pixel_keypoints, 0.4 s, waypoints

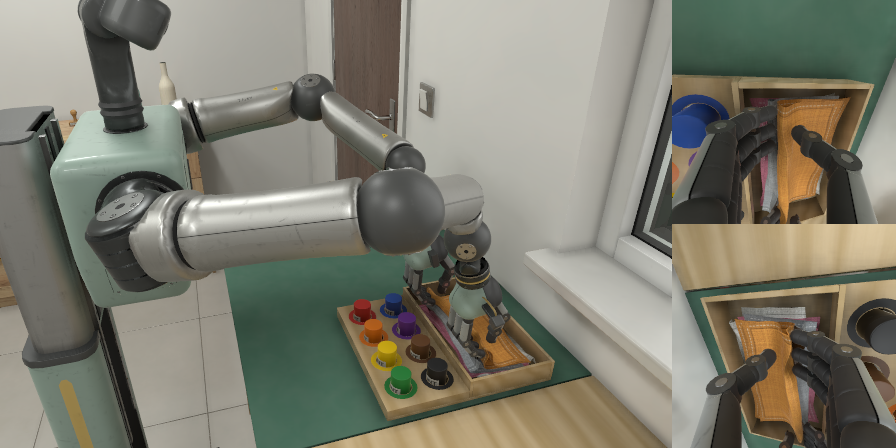R 276 218 979, 25 83 50, -93 35 -11, 17, tips 0 -18 145, 23 16 147, 0 16 147, -23 16 147. L 215 146 1139, 25 83 50, 93 -35 10, 16, tips 0 18 145, 23 -17 147, 0 -16 147, -23 -16 147. Base. Camera 721, -2 -89 -46

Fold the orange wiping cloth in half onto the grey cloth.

R638594498642670496621676490t500498500i500503500m500503500r500502500 L591528500596597498578602493t500503500i500498500m500497500r500497500 B500500500
